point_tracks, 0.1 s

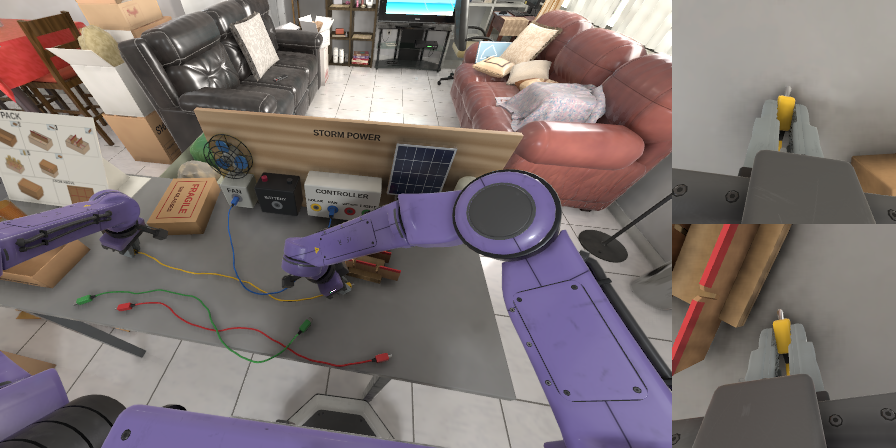R 19 163 648, 40 48 78, 35 71 -61, 14. L -602 77 724, -42 54 73, 16 -75 64, 14. Base. Camera 616, 0 -65 -76
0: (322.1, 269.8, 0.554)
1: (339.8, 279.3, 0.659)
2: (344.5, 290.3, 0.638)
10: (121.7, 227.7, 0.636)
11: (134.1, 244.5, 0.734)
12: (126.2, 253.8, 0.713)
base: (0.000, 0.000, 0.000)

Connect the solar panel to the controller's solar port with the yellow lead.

0: (325.1, 266.8, 0.543)
1: (343.9, 279.6, 0.643)
2: (346.6, 286.3, 0.630)
10: (119.6, 227.7, 0.625)
11: (131.3, 246.3, 0.720)
12: (126.3, 251.9, 0.707)
